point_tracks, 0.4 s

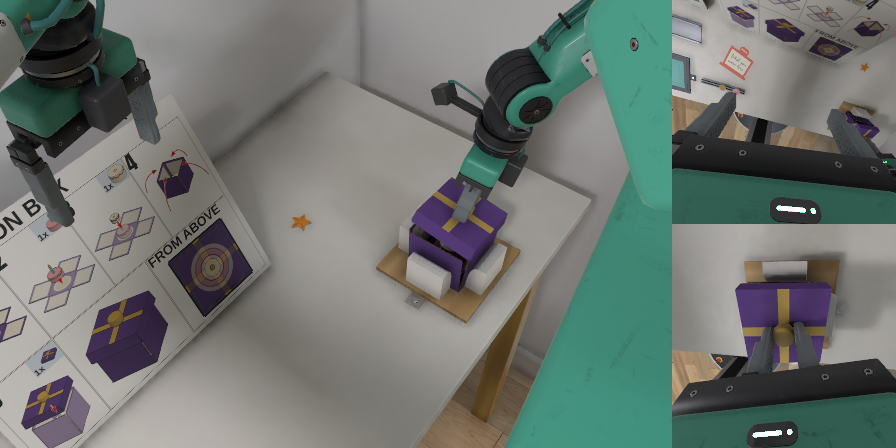R 182 -26 998, -19 65 74, 46 -60 65, 24. L -215 -51 663, 2 64 77, 51 -67 54, 110. Base. Camera 885, -2 -63 -77
0: (495.2, 141.8, 0.909)
1: (459.4, 214.0, 0.983)
2: (470.3, 195.6, 1.012)
10: (64.2, 64.1, 0.570)
11: (150.0, 126.5, 0.698)
12: (54.6, 214.6, 0.627)
base: (0.000, 0.000, 0.000)

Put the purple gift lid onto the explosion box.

0: (487.9, 145.2, 0.911)
1: (455.9, 211.7, 0.993)
2: (460.9, 203.4, 1.006)
10: (64.2, 64.2, 0.570)
11: (150.0, 126.6, 0.697)
12: (54.6, 214.7, 0.627)
